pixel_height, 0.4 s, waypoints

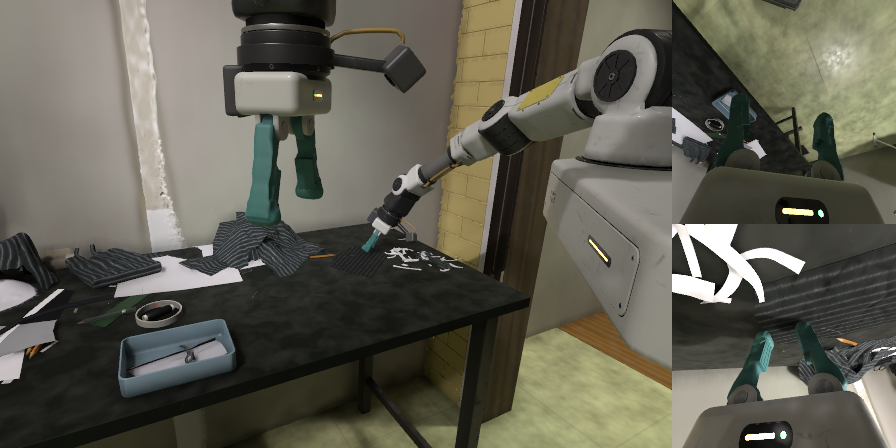R 102 385 1029, -45 87 18, -37 0 -93, 26. L -36 75 308, 0 100 0, -31 0 -95, 72. Camera 405, 1 30 95, 100 -2 0

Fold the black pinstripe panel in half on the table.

R369246013500500500490 L289195331500500500500
